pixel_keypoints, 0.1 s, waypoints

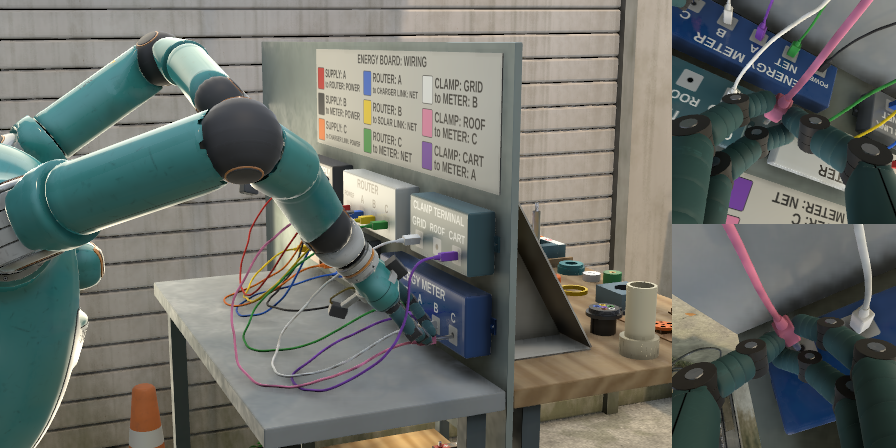R 129 163 1414, 62 67 41, -11 -44 89, 0, tips 0 -8 144, 12 13 148, -12 -2 142. L -25 -27 1510, 64 67 38, -60 12 79, 0, tips 0 7 145, 12 -14 147, -12 1 142. Base. Camera 510, -1 -98 -19

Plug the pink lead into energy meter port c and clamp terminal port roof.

R542582502t500514493i500481492m500498499 L433393500480474500487472500t500487495i500521490m500503499 B500500500
